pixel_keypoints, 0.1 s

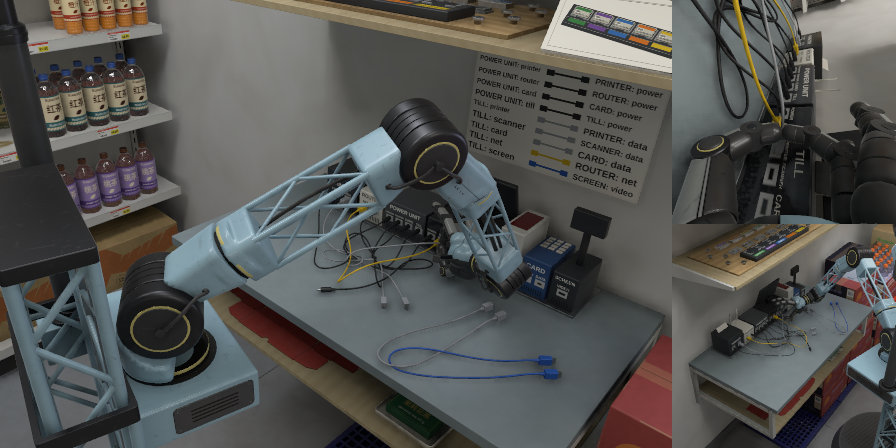R 272 48 1529, -34 -22 92, 12 -97 -19, 0, tips 0 -14 159, 30 95 176, 0 7 161, -30 95 176. Base. Camera 851, 2 -87 -49

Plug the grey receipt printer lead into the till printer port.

R634545502606533500607521500t500514492i500500500m500483488 B500500500
